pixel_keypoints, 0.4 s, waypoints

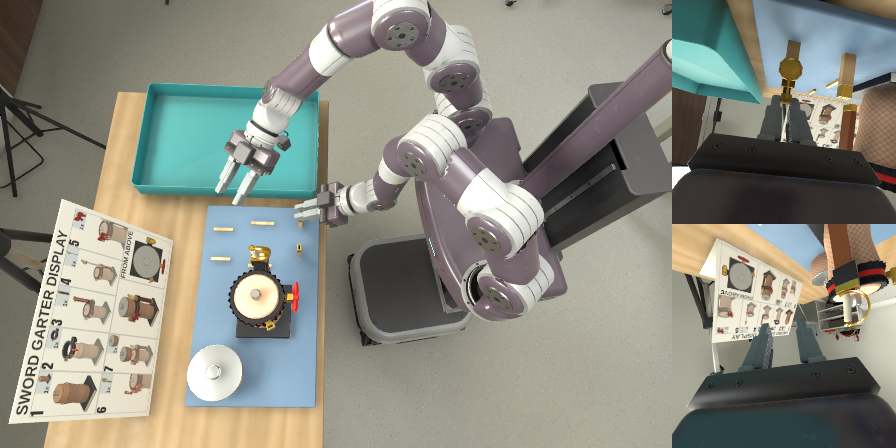R -217 -64 927, -51 81 28, 81 56 -15, 34. L -85 -29 1113, -84 18 52, -1 94 -34, 13. Base. Camera 1942, 6 -34 -94

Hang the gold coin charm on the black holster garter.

R421378500385442500405463500 L508465444464481451466470448 B500500500
